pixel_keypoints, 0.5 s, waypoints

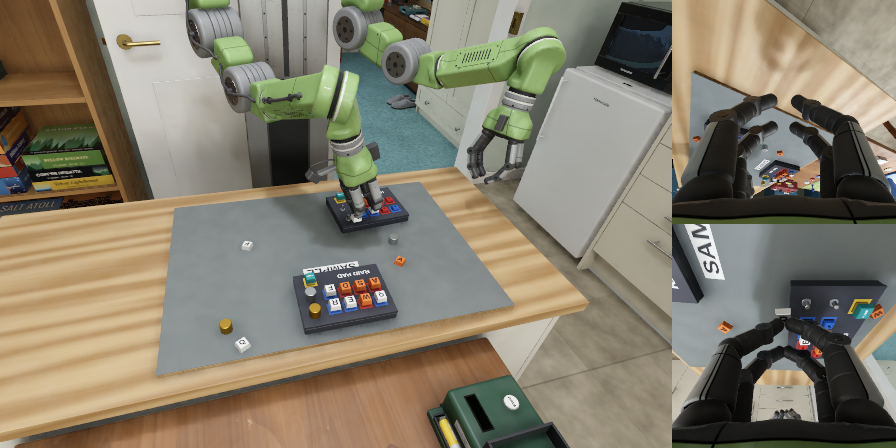R 59 -35 789, 24 68 69, -36 -60 72, 0, tips 18 -7 146, 18 9 147, -18 5 146, -18 -6 146. L 335 -111 855, -22 85 48, 69 48 -54, 14, tips 18 15 147, 18 -15 147, -18 -15 147, -18 15 147. Base. Camera 546, 4 -78 -63

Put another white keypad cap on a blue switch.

R525397506530458532524456518t500516491i500477487m500479488r500521488 L671346500656431498640419502t500501500i500500500m500500500r500500501 B500500500
